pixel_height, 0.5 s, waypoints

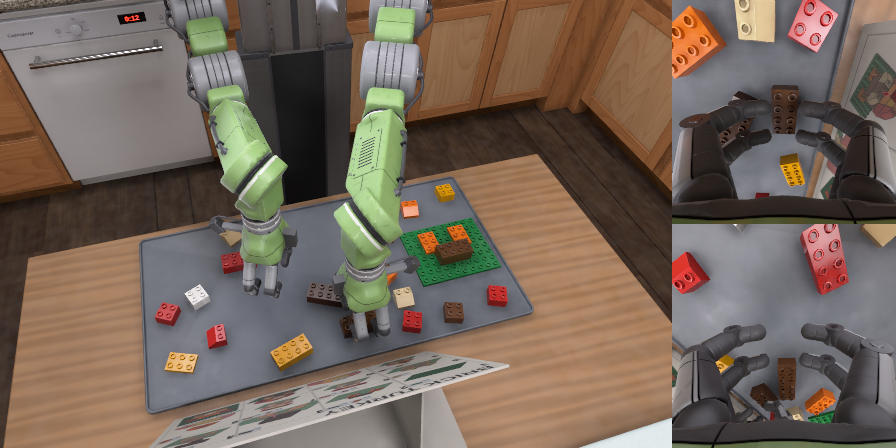R -114 753 516, 0 100 0, 18 0 98, 34, tips 18 -25 131, 18 25 131, -18 25 131, -18 -25 131. L 44 771 443, 0 100 0, 28 0 -96, 27, tips 18 22 130, 18 -22 131, -18 -21 130, -18 21 131. Base. Camera 806, 0 76 65, 100 0 0

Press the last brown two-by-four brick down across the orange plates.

R270275054500500500501t500500500i500500500m500500500r500500500 L360321022500500500501t500500500i500500500m500500500r500500500 B500500500
